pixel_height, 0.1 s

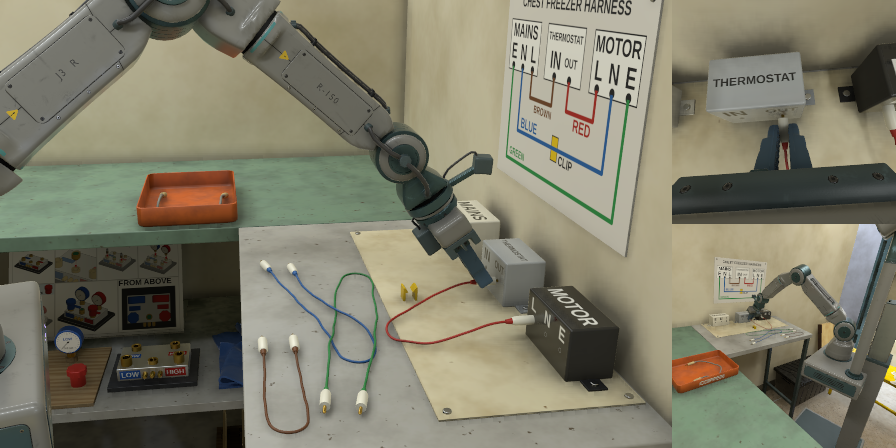R 207 399 930, 56 83 8, 14 0 -99, 10. Camera 444, 0 33 95, 100 0 0

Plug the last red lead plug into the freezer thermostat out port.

R486274045500500499490
